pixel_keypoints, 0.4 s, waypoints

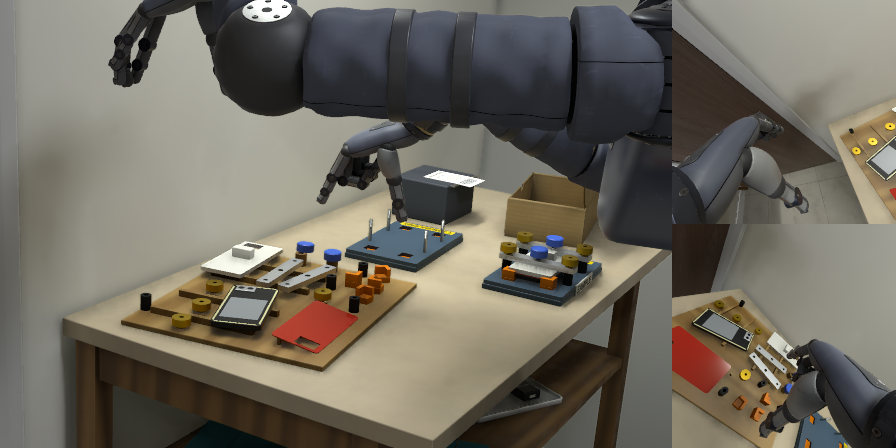R 36 -27 1584, -12 93 35, -94 -22 25, 72, tips 15 -12 123, 15 105 124, 6 44 75, -10 40 66, -21 39 60. L -177 -163 1262, -6 96 29, 95 14 -28, 96, tips 15 12 123, 21 -106 124, 4 -106 125, -13 -107 122, -28 -104 102. Base. Camera 578, 6 -96 -29

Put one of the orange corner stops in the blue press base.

R541376504564510491506490506t500500500i501500500m500500500r500500500l500500500 L346131500 B500500500
